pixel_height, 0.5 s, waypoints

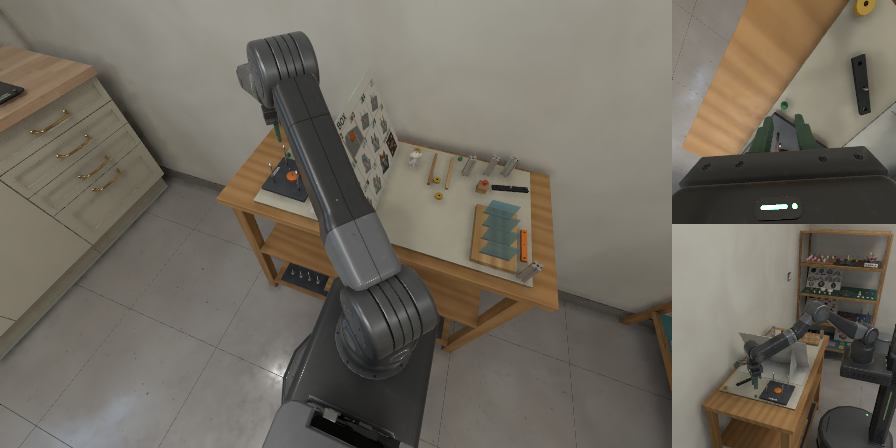R -176 630 801, 0 100 -1, 94 0 35, 31. Base. Camera 728, 0 82 57, 100 0 0

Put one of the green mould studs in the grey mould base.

R287151027501502500500 B500500500
